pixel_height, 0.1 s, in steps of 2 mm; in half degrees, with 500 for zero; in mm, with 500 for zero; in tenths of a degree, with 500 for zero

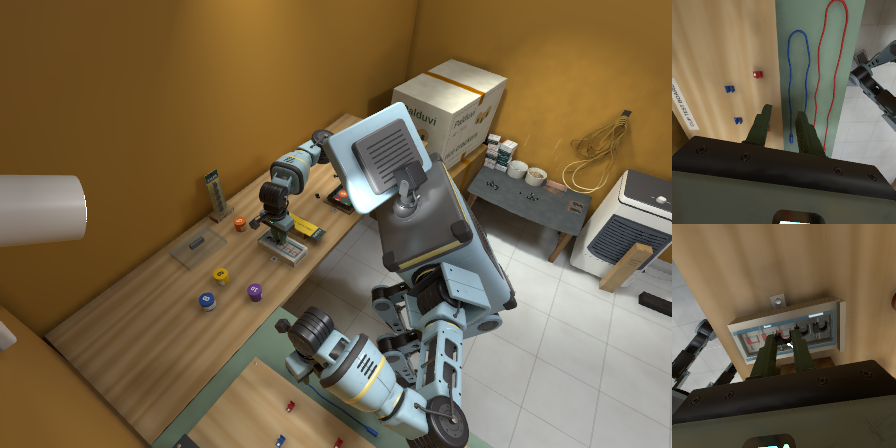R -173 955 846, 0 100 -1, -83 0 56, 22. L -33 865 346, -1 100 0, 77 0 64, 34. Base. Camera 1827, 2 72 70, 100 -3 0

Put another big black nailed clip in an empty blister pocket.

R279239436500500500496 B500500500
